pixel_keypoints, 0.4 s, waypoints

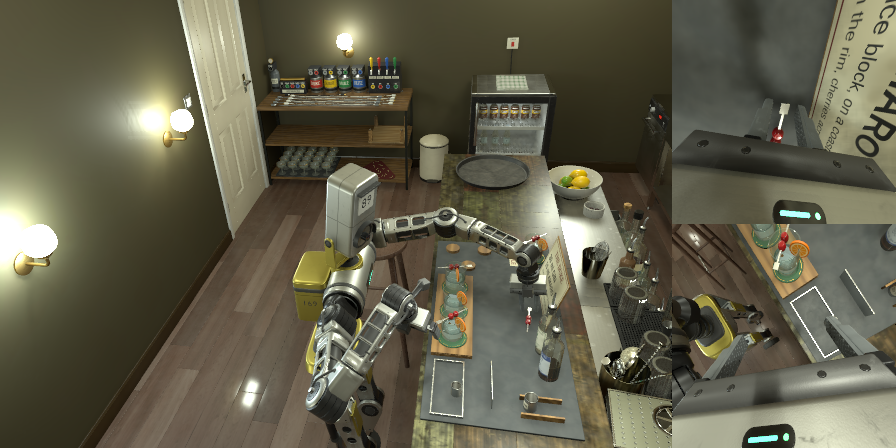R 219 282 1441, 34 48 81, 84 23 -49, 110. L 640 276 1749, 21 85 48, 91 1 -41, 32. Base. Camera 1249, -8 -84 -54

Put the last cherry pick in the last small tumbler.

R568630500558641500601664500 L690580500701625500681623502 B500500500
